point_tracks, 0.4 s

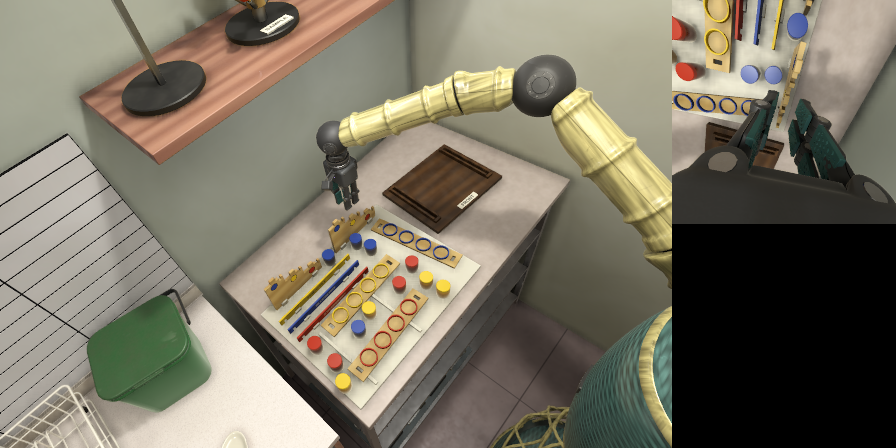R 32 -76 1250, 17 61 77, -67 -50 55, 26. Base. Camera 1123, -16 -61 -77
0: (339.3, 168.2, 1.157)
1: (351.2, 200.9, 1.237)
2: (340.6, 193.7, 1.262)
base: (0.000, 0.000, 0.000)

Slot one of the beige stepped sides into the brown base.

0: (339.7, 172.8, 1.180)
1: (351.4, 204.3, 1.261)
2: (340.5, 197.4, 1.285)
